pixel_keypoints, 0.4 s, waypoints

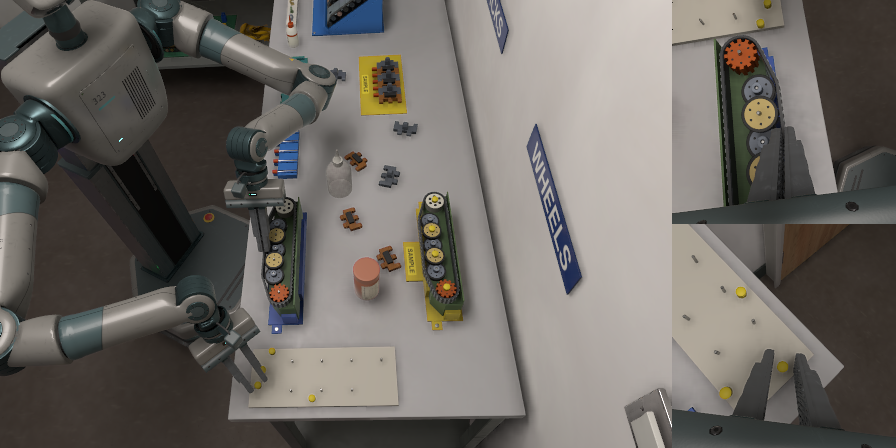R -174 336 1069, 33 76 56, -77 56 -30, 25. L -173 51 1193, 6 84 53, -100 3 5, 3. Base. Camera 1122, -6 -54 -84

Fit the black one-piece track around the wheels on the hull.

R395683515428725513412746513 L420465501420530501435530500 B500500500
